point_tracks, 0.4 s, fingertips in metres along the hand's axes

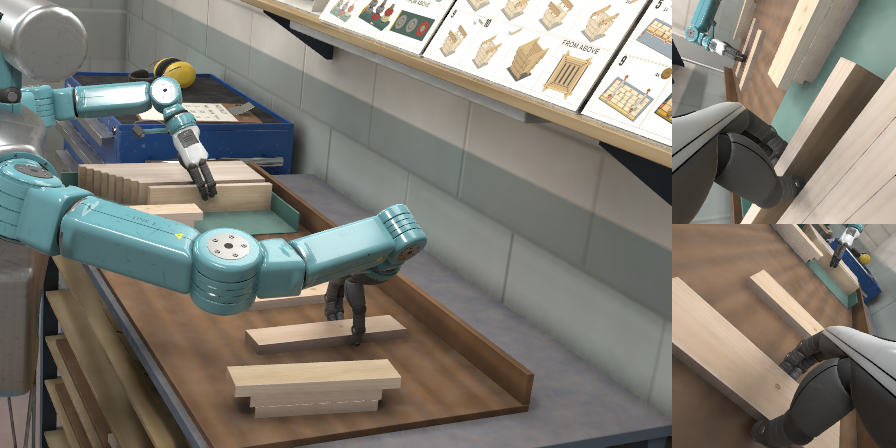R 15 167 1672, -9 95 31, -43 -32 84, 62, tips 15 8 124, 21 85 125, 4 85 125. L -280 -68 2205, 26 85 45, -43 -32 85, 13, tips 16 -30 124, 20 -59 125, 4 -59 125. Base. Camera 696, 10 -95 -31
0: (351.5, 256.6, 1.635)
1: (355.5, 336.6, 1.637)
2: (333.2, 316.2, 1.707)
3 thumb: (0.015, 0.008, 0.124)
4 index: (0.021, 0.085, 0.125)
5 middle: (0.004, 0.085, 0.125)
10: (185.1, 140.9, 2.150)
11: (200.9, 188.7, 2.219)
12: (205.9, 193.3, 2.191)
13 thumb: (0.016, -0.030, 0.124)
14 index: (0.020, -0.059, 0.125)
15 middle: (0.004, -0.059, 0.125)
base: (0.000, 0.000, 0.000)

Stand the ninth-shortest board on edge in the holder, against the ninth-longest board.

0: (351.4, 257.2, 1.635)
1: (352.4, 334.4, 1.647)
2: (335.9, 319.3, 1.698)
3 thumb: (0.015, 0.014, 0.124)
4 index: (0.021, 0.078, 0.125)
5 middle: (0.004, 0.078, 0.125)
10: (191.4, 143.4, 2.125)
11: (200.7, 184.2, 2.216)
12: (208.0, 193.5, 2.187)
13 thumb: (0.016, -0.027, 0.124)
14 index: (0.020, -0.062, 0.125)
15 middle: (0.004, -0.062, 0.125)
